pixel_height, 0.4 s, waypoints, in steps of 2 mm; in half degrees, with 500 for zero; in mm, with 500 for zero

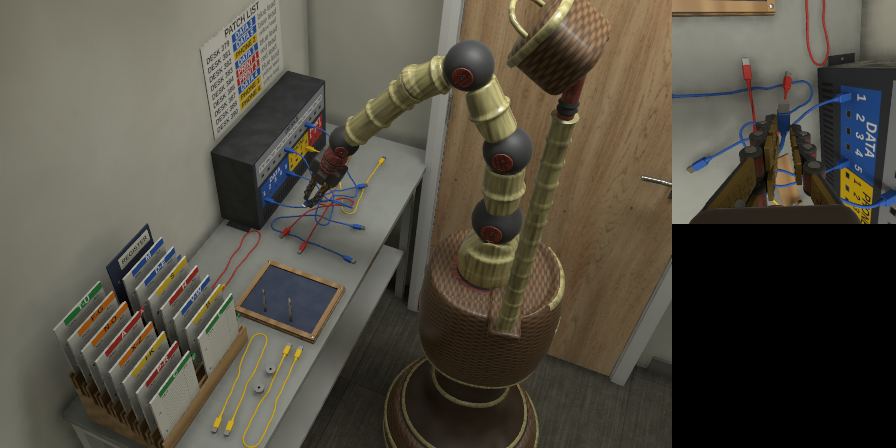R -73 1343 1460, -34 91 22, -80 -40 45, 13. Camera 2308, 0 71 71, 100 0 0

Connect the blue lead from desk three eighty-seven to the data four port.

R307185482473567491487
